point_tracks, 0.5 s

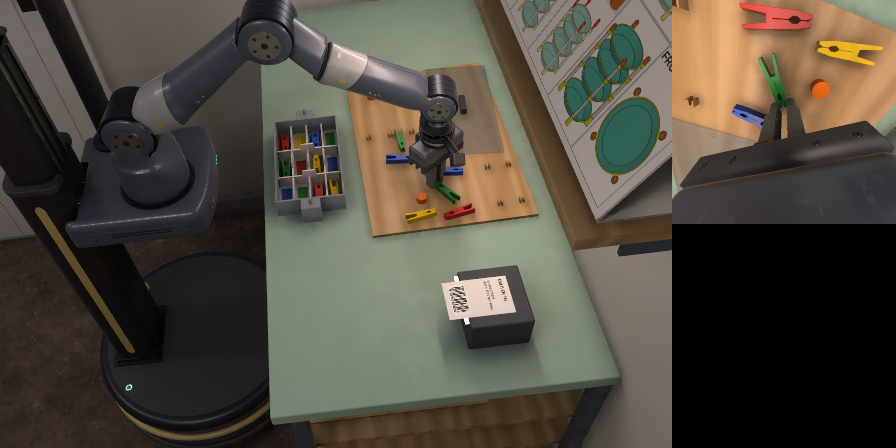R 209 -93 1421, 9 62 78, -77 54 -35, 11. Base. Camera 1922, -8 -63 -77
0: (435.5, 137.8, 1.328)
1: (439.0, 175.1, 1.426)
2: (428.5, 182.5, 1.415)
base: (0.000, 0.000, 0.000)

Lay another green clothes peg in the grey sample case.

0: (431.8, 128.2, 1.307)
1: (434.8, 166.7, 1.406)
2: (424.9, 173.5, 1.397)
